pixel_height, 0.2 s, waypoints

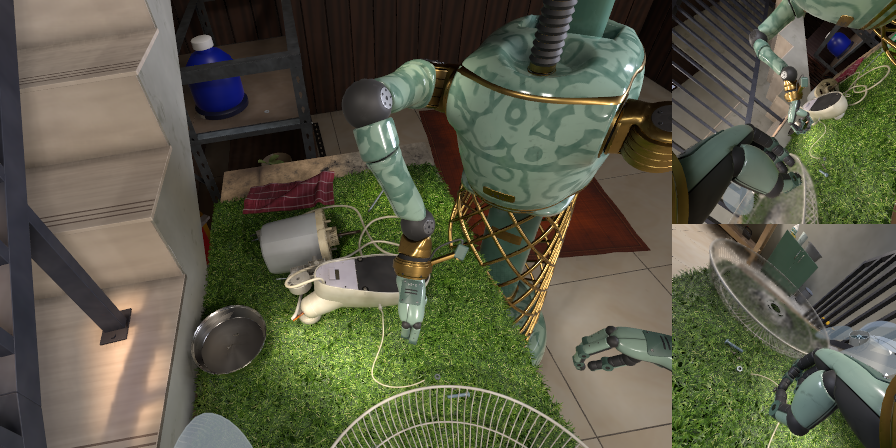R 73 660 373, 0 100 -2, -29 -2 -96, 0, tips 15 33 90, 17 44 91, 5 37 55. L 307 581 267, -45 89 8, 85 45 -26, 9, tips 13 -29 105, 17 -50 105, 3 -50 105. Camera 740, -7 71 71, 100 10 0

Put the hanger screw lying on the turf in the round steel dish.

R385330094497510502500t500503499i500497499m500500500 L588361159t500500500i500500500m500500500
